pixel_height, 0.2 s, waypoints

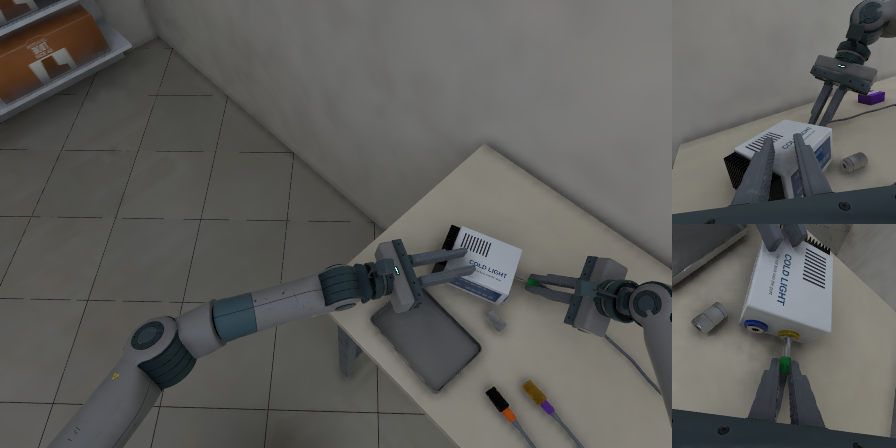R 399 825 329, -30 82 48, 41 -34 84, 13. L 240 767 355, 95 16 27, 27 0 -96, 28. Camera 851, -1 87 50, 100 2 0

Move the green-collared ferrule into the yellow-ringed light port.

R534283024499500499487 L459264064498500507500
